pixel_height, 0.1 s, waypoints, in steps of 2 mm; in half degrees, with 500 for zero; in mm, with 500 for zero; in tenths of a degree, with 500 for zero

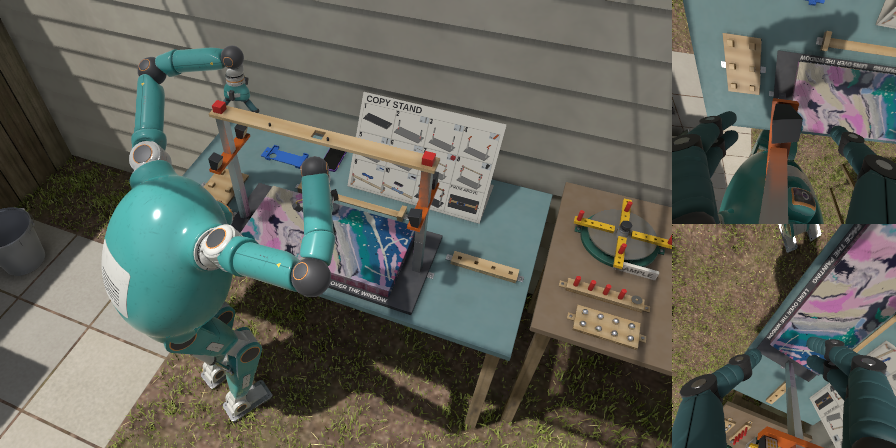R -79 1259 1098, 10 99 4, -30 -1 95, 50, tips 0 -34 145, 12 33 147, -12 33 147. L -384 1237 1568, -4 99 -12, 94 0 -33, 104, tips 0 61 146, 12 -60 147, -12 -60 147. Base. Camera 2346, -3 75 66, 100 4 0

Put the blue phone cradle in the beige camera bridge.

R327224543499498500499t500501500i500501500m500500500 L245114547498472500499t500500500i500500500m500500500 B500500500
